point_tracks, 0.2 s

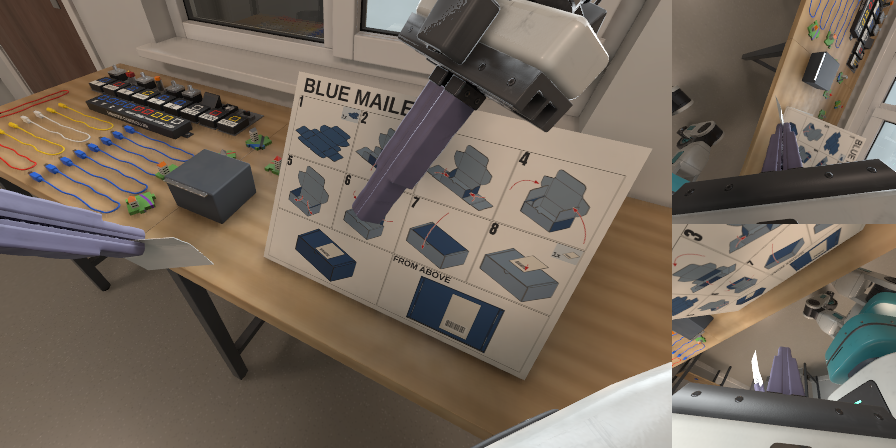R 32 -16 284, -49 73 47, 36 67 -65, 0. L -186 16 280, 20 19 96, -10 -97 21, 0. Base. Camera 441, 0 -70 -71
0: (463.4, 76.3, 0.227)
1: (366.1, 197.7, 0.290)
2: (375.9, 211.9, 0.277)
10: (-73.9, 209.9, 0.164)
11: (122.5, 229.9, 0.282)
12: (121.5, 252.7, 0.278)
base: (0.000, 0.000, 0.000)

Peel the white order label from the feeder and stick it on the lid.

0: (463.5, 76.4, 0.227)
1: (366.1, 197.8, 0.290)
2: (376.0, 212.0, 0.277)
10: (-74.2, 209.7, 0.164)
11: (122.4, 229.9, 0.282)
12: (121.4, 252.5, 0.278)
base: (-0.002, 0.000, 0.023)
